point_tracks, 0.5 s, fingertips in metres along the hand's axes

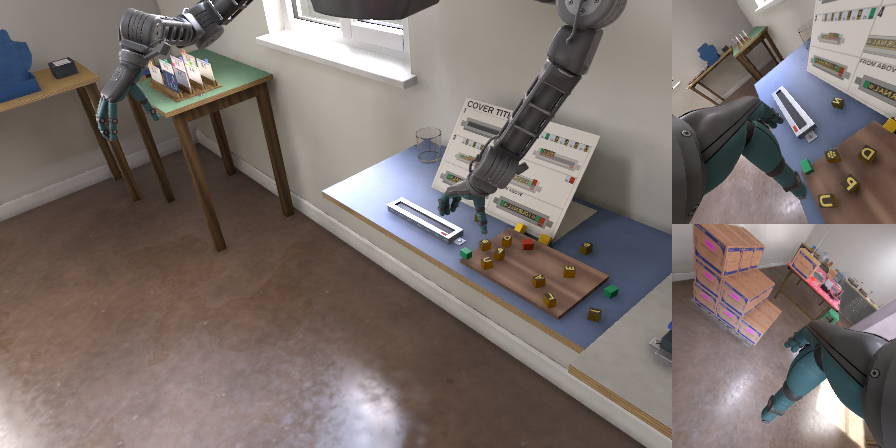R -477 -232 1276, 13 82 56, -68 49 -54, 96, tips 15 -12 123, 21 106 124, 4 106 125, -13 107 122. L 322 -13 1333, 14 81 57, 51 44 -74, 96, tips 15 12 123, 21 -106 124, 4 -106 125, -13 -107 122. Base. Camera 891, -14 -82 -56
0: (114.3, 75.5, 1.209)
1: (154.1, 115.5, 1.308)
2: (110.4, 134.6, 1.245)
3 thumb: (0.015, -0.012, 0.123)
4 index: (0.021, 0.106, 0.124)
5 middle: (0.004, 0.106, 0.125)
6 ring: (-0.013, 0.107, 0.122)
10: (465.8, 175.8, 1.264)
11: (482.5, 228.1, 1.290)
12: (450.1, 207.8, 1.376)
13 thumb: (0.015, 0.012, 0.123)
14 index: (0.021, -0.106, 0.124)
15 middle: (0.004, -0.106, 0.125)
16 ring: (-0.013, -0.107, 0.122)
base: (0.000, 0.000, 0.000)

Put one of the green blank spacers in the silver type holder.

0: (114.3, 75.4, 1.209)
1: (154.1, 115.5, 1.308)
2: (110.4, 134.5, 1.245)
10: (465.9, 175.8, 1.264)
11: (479.5, 226.2, 1.298)
12: (452.9, 209.5, 1.368)
14 index: (0.016, -0.106, 0.124)
15 middle: (0.005, -0.046, 0.090)
16 ring: (-0.010, -0.044, 0.096)
